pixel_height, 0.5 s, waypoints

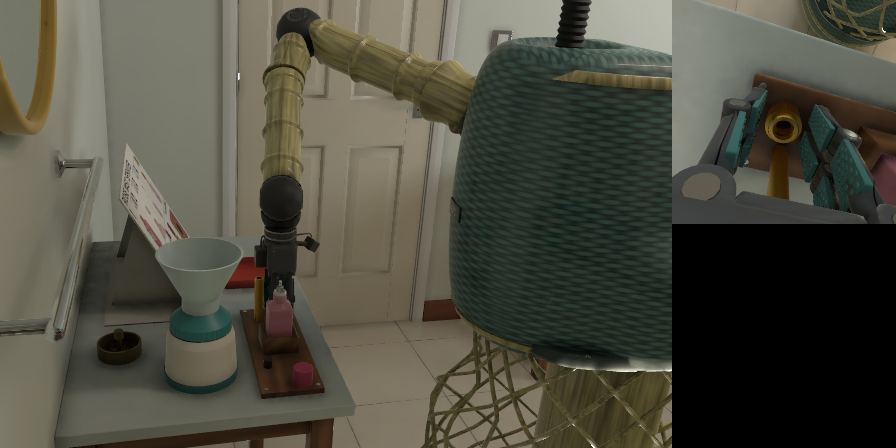R -79 641 1224, 0 100 1, 24 1 -97, 45. Camera 678, 2 35 94, 100 -6 0

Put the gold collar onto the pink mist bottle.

R277304036500500500455
